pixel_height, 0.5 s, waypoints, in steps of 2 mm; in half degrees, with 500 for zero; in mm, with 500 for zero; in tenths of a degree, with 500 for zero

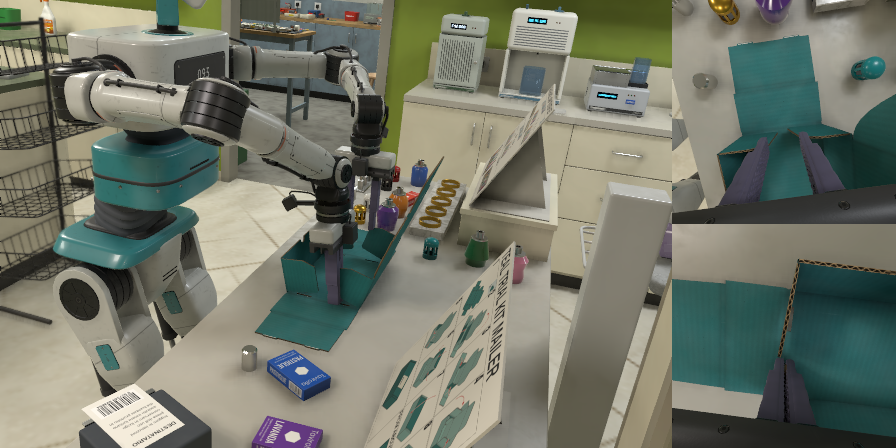R 44 599 1070, 10 99 -4, 35 1 94, 2. L 95 525 1292, 2 100 0, 95 -3 -33, 43. Base. Camera 1415, 3 38 92, 100 -8 0

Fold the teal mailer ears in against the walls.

R330295409499497497530 L359224441501500503501 B500500500
